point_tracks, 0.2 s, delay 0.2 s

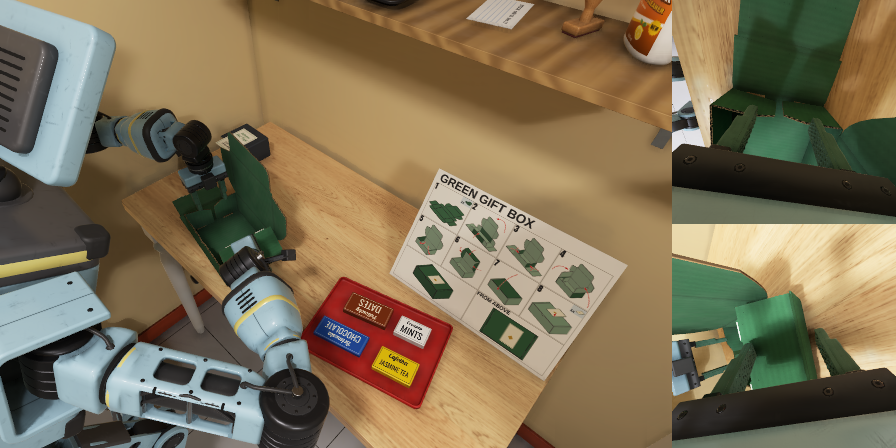R -185 77 1038, -3 -6 100, 44 90 7, 74. L -347 -66 1198, 1 68 73, 81 -44 39, 64. Base. Camera 902, 0 -69 -72
0: (250.3, 262.1, 0.918)
1: (249.8, 237.4, 1.035)
2: (267.2, 272.0, 1.041)
10: (200.2, 166.1, 1.110)
11: (224.4, 193.3, 1.214)
12: (196.5, 205.8, 1.181)
base: (0.000, 0.000, 0.000)

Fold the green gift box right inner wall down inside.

0: (228.7, 255.8, 0.955)
1: (243.0, 232.3, 1.071)
2: (257.0, 259.5, 1.072)
10: (202.0, 169.2, 1.120)
11: (225.3, 196.2, 1.224)
12: (197.2, 208.5, 1.190)
